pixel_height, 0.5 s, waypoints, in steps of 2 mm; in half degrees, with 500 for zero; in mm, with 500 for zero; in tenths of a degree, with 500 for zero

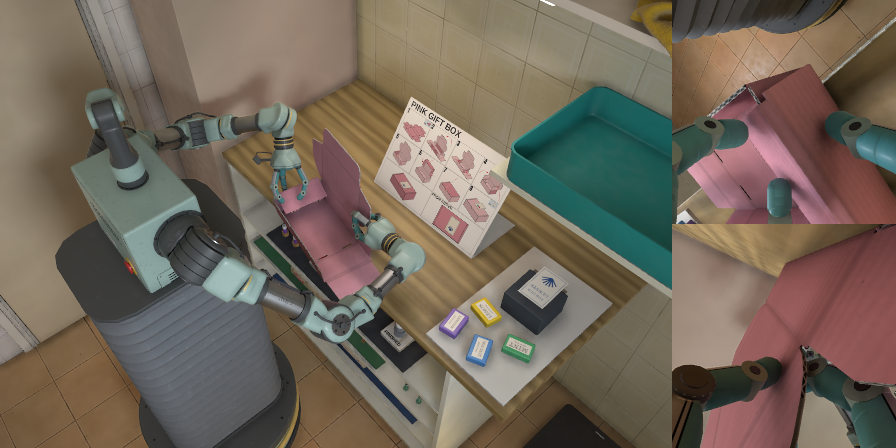R -1 1291 1138, -58 20 79, -82 -9 -57, 0, tips 0 -10 144, 3 4 141, -7 4 143. L -206 1322 1261, 3 86 -52, -35 49 80, 55, tips 0 39 146, 28 -20 146, -27 -19 145. Base. Camera 2191, -4 76 65, 100 5 0

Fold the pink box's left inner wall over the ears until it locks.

R355219446498499500507t500516490i485490488m520490485 L281196439506528507495t500491499i495507499m496503500 B500500500
